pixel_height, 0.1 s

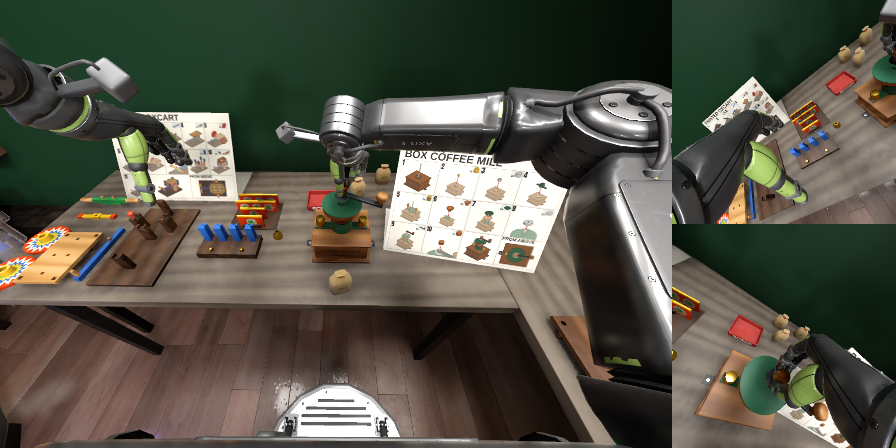R 16 338 442, 1 100 0, 17 0 99, 16, tips 17 31 124, 23 61 125, 6 62 125, -9 40 59, -21 39 54. L -294 231 330, 0 100 0, 0 0 -100, 96, tips 15 12 123, 21 -106 124, 4 -106 125, -13 -107 122, -28 -104 102. Base. Head 0 47. Camera 559, 0 73 69, 100 0 0

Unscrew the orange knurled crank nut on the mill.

R342186220500446501485t499515495i499493498m500492497r500501498l500500499 L168176328500500500500 B500500500
